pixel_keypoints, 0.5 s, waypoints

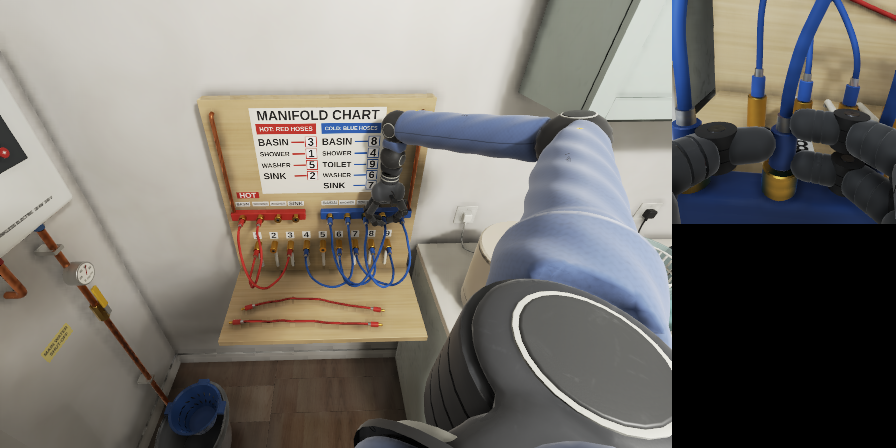R 173 -6 1120, 0 77 64, -100 4 -5, 9, tips 0 -17 158, 15 13 159, -15 16 160. Base. Head -48 37. Camera 978, 0 -80 -60

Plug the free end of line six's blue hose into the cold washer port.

R550455499553496500540496499t500490502i500512501m500510500 B500500500
